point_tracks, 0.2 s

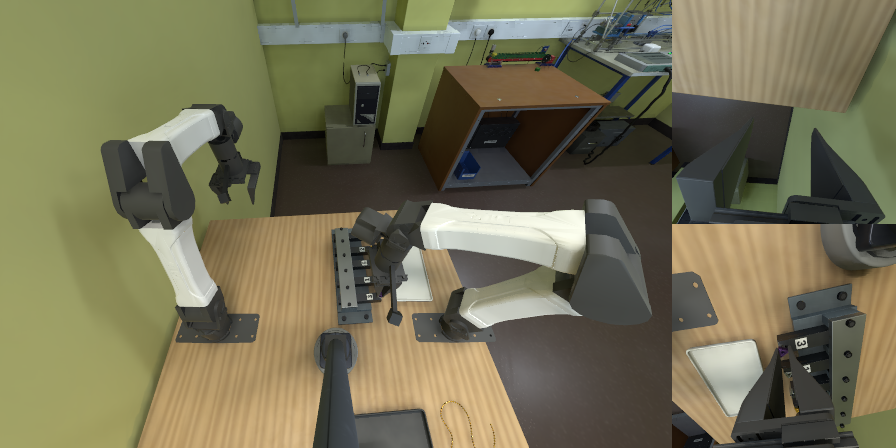R 113 176 588, -9 59 80, -99 1 -12, 12. L -294 -70 711, -2 56 83, -100 -1 -2, 75. Camera 637, 0 -60 -80
0: (393.5, 273.0, 0.491)
1: (385.8, 292.4, 0.590)
2: (373.4, 292.9, 0.586)
10: (224.2, 170.9, 0.611)
11: (223.1, 199.9, 0.710)
12: (254.5, 200.2, 0.712)

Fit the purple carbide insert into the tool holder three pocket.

0: (393.2, 273.1, 0.492)
1: (385.0, 292.6, 0.590)
2: (374.2, 293.1, 0.587)
10: (224.3, 170.8, 0.611)
11: (223.2, 199.9, 0.710)
12: (254.5, 200.2, 0.712)
